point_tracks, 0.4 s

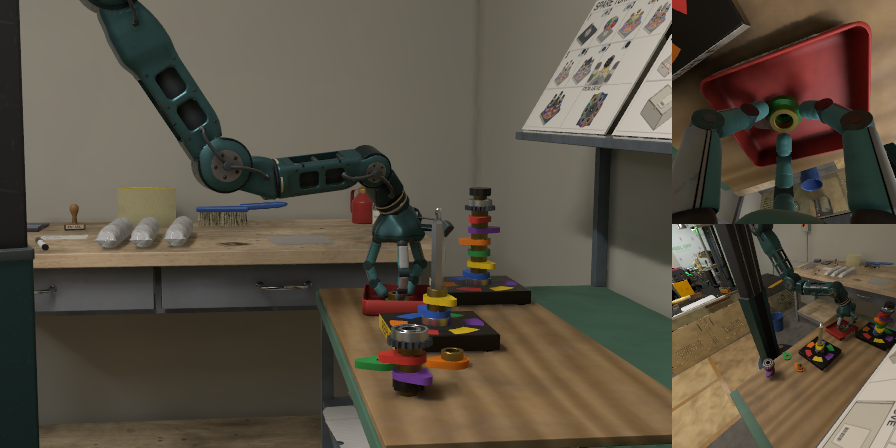R 113 122 1633, 0 99 13, -79 7 -61, 38, tips 0 -28 152, 24 14 152, -24 14 152. Base. Camera 1250, 0 -99 -13
0: (397.0, 224.7, 1.618)
1: (407.9, 287.1, 1.651)
2: (384.3, 290.9, 1.615)
3: (0.000, -0.028, 0.152)
4: (0.024, 0.014, 0.152)
5: (-0.024, 0.014, 0.152)
base: (0.000, 0.000, 0.000)

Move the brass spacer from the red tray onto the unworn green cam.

0: (397.0, 224.7, 1.618)
1: (404.8, 287.5, 1.646)
2: (387.4, 290.3, 1.620)
3: (0.000, -0.019, 0.153)
4: (0.017, 0.010, 0.152)
5: (-0.017, 0.010, 0.152)
